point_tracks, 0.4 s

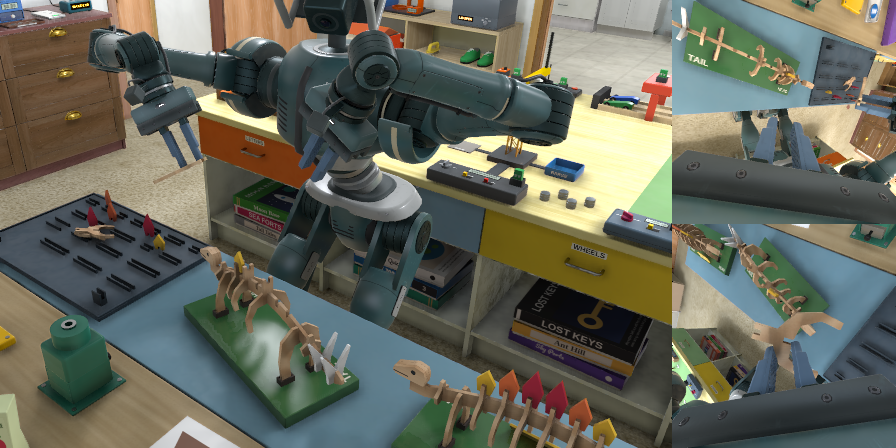R -264 -116 1148, 42 90 15, -91 41 5, 20. L -36 -88 978, -41 62 67, -63 -72 29, 19. Base. Camera 745, 3 -87 -49
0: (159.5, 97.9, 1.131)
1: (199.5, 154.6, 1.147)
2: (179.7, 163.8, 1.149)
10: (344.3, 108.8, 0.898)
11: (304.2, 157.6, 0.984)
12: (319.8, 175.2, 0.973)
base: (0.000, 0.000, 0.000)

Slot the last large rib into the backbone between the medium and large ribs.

0: (165.2, 97.6, 1.120)
1: (205.4, 152.2, 1.118)
2: (196.3, 158.4, 1.122)
10: (295.7, 91.7, 0.919)
11: (251.1, 129.1, 1.004)
12: (265.2, 148.6, 1.001)
